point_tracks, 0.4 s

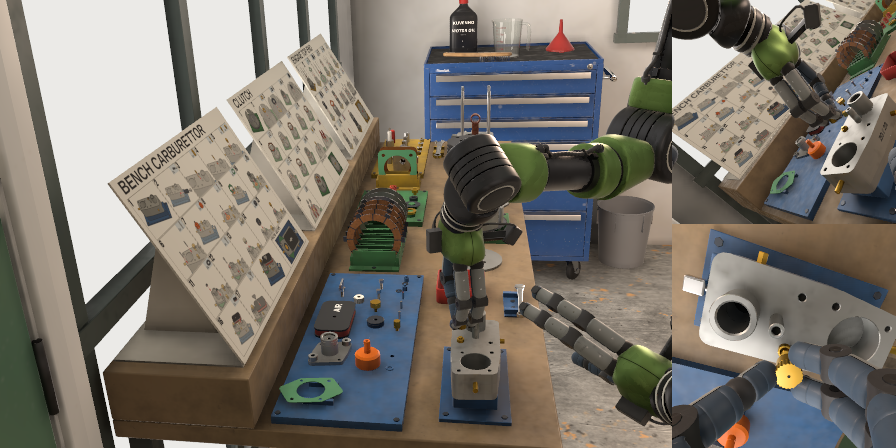R 175 127 1024, 6 94 33, 22 31 -92, 6, tips 0 -12 146, 12 12 147, -12 11 146. L 261 127 842, -57 -33 75, 55 53 64, 126, tips 0 75 145, 12 -74 147, -12 -74 147. Base. Camera 608, -6 -93 -37
0: (458.8, 233.7, 0.984)
1: (455.5, 309.6, 1.036)
2: (462.6, 317.6, 1.012)
3: (0.000, -0.012, 0.146)
4: (0.012, 0.012, 0.147)
5: (-0.012, 0.011, 0.146)
10: (654.0, 384.5, 0.751)
11: (581.7, 358.9, 0.889)
12: (537.6, 303.8, 0.795)
13: (0.000, 0.075, 0.145)
14: (0.012, -0.074, 0.147)
15: (-0.012, -0.074, 0.147)
base: (0.000, 0.000, 0.000)

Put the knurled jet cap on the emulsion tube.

0: (458.6, 238.2, 0.988)
1: (456.2, 314.6, 1.037)
2: (461.5, 320.7, 1.019)
3: (0.000, -0.006, 0.143)
4: (0.012, 0.005, 0.144)
5: (-0.012, 0.006, 0.145)
